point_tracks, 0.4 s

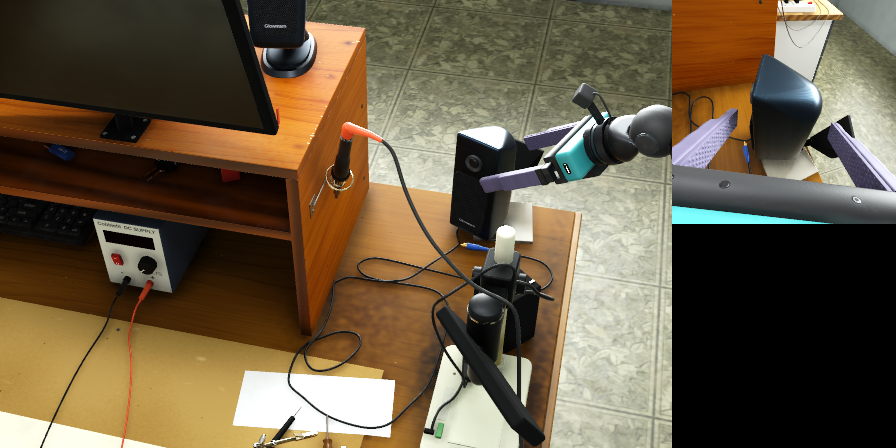R 282 -98 1573, -61 11 78, 62 -54 57, 123. Camera 1149, -4 -74 -67
0: (570.6, 148.8, 1.479)
1: (486.8, 184.7, 1.533)
2: (533.4, 139.7, 1.614)

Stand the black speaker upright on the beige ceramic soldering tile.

0: (587.4, 119.7, 1.429)
1: (500.1, 158.0, 1.482)
2: (547.5, 112.9, 1.563)
